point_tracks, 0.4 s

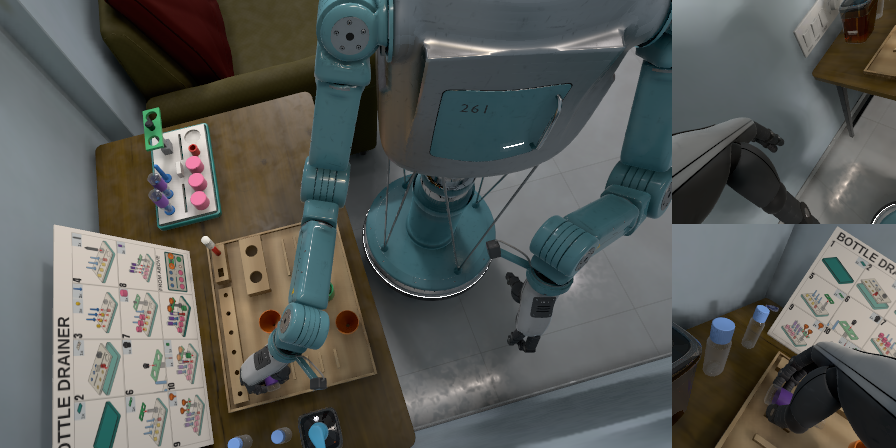R -129 317 892, 12 56 82, -97 24 -3, 22, tips 15 28 124, 24 64 125, 7 67 125. L 326 157 818, 7 11 99, -3 -99 11, 96, tips 15 12 123, 21 -106 124, 4 -106 125. Base. Camera 1717, -7 -39 -92
0: (254.9, 363.1, 0.793)
1: (281.0, 378.5, 0.892)
2: (260.4, 383.8, 0.891)
3: (0.015, 0.028, 0.124)
4: (0.024, 0.064, 0.125)
5: (0.007, 0.067, 0.125)
10: (537.1, 314.3, 0.699)
11: (509.7, 276.6, 0.824)
12: (514.3, 340.6, 0.811)
13: (0.015, 0.012, 0.123)
14: (0.021, -0.106, 0.124)
15: (0.004, -0.106, 0.125)
base: (0.000, 0.000, 0.000)

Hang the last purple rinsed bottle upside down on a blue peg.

0: (246.8, 344.8, 0.751)
1: (274.9, 359.4, 0.853)
2: (262.9, 368.1, 0.848)
3: (0.016, 0.036, 0.122)
4: (0.023, 0.059, 0.124)
5: (0.007, 0.064, 0.124)
10: (537.2, 314.3, 0.699)
11: (509.7, 276.6, 0.824)
12: (514.4, 340.6, 0.811)
